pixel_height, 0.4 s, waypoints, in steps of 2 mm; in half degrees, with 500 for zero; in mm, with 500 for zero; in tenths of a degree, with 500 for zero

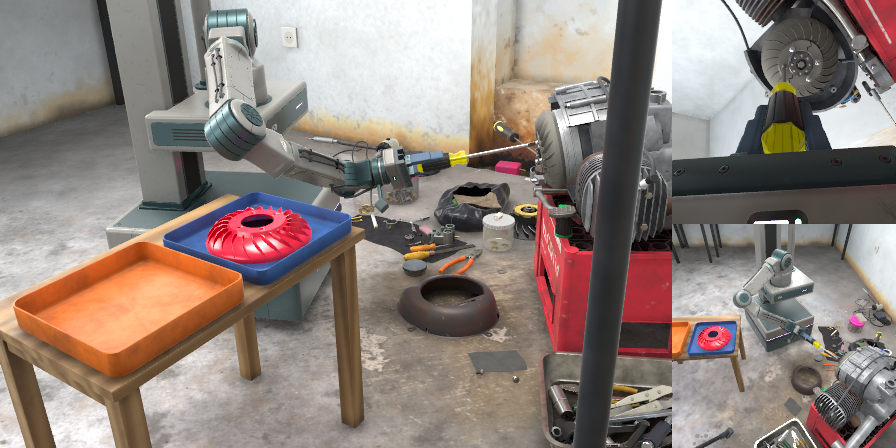R 203 557 1533, 98 -18 -12, 22 77 60, 31. Base. Camera 952, -2 42 91, 100 6 0

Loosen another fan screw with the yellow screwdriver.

R439158199499500500490 B500500500
